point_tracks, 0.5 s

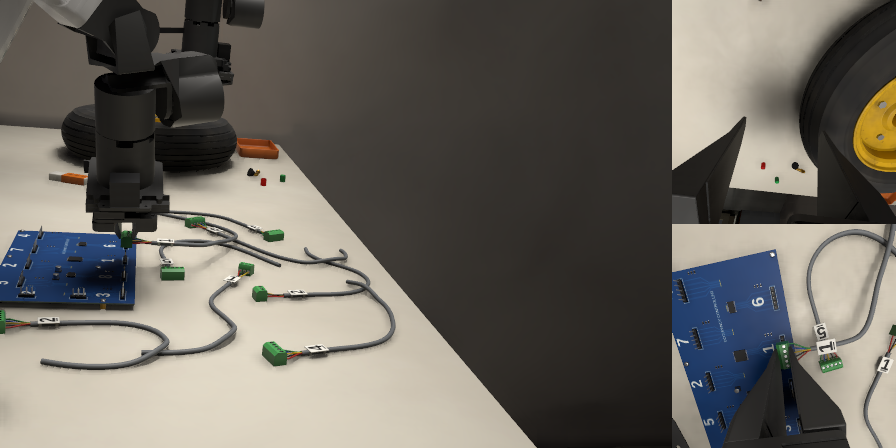R -233 4 929, -13 84 53, 97 1 23, 11. L -277 -192 1364, -14 95 29, -26 -32 91, 75. Camera 1109, 11 -96 -25
0: (125.5, 130.4, 0.866)
1: (111.3, 226.9, 0.926)
2: (140.4, 227.0, 0.933)
10: (172.1, 31.6, 1.328)
11: (163.8, 100.4, 1.407)
12: (168.1, 111.6, 1.320)

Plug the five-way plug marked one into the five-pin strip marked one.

0: (123.6, 139.0, 0.871)
1: (115.2, 235.1, 0.931)
2: (135.0, 235.0, 0.936)
